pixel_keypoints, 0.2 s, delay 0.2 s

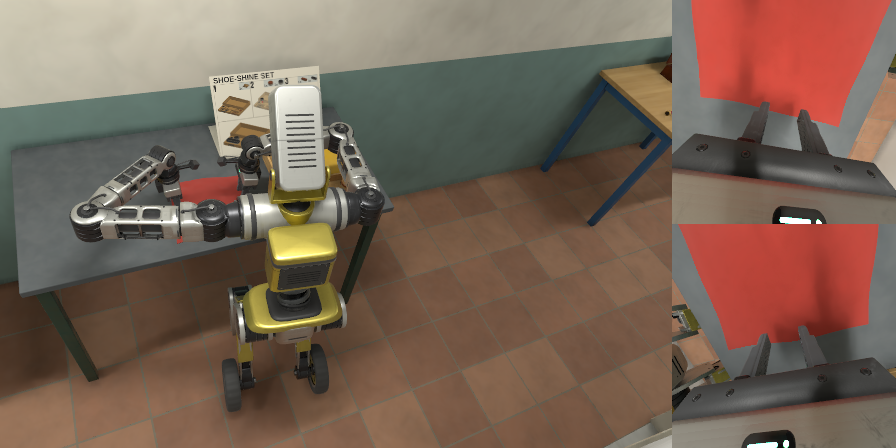R -323 -106 1665, -30 64 71, -33 -77 55, 40. L -518 -73 1594, -4 58 81, 33 77 -54, 40. Base. Camera 1337, 17 -61 -77

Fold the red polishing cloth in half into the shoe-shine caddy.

R411425515 L334438516344485515341464515 B500500500
